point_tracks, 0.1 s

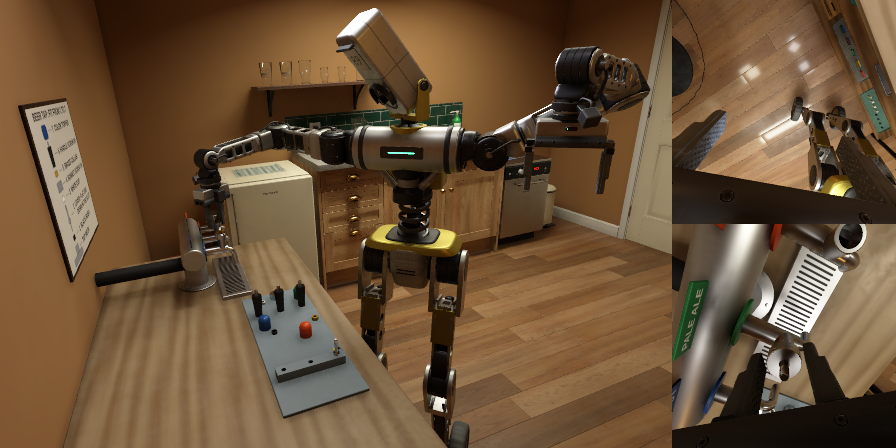R -391 -5 1364, 4 94 34, 50 -32 81, 38. L 426 -74 786, 5 94 34, -91 -10 40, 110. Base. Camera 641, -5 -94 -34
0: (209.9, 185.9, 1.323)
1: (208.6, 224.4, 1.341)
2: (221.7, 218.8, 1.388)
10: (570.7, 118.4, 0.746)
11: (523.8, 181.8, 0.812)
12: (601.9, 186.0, 0.760)
base: (0.000, 0.000, 0.000)

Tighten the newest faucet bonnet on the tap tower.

0: (209.8, 185.9, 1.323)
1: (208.5, 224.4, 1.341)
2: (221.6, 218.8, 1.388)
10: (570.7, 118.5, 0.746)
11: (523.8, 181.8, 0.812)
12: (601.9, 186.0, 0.760)
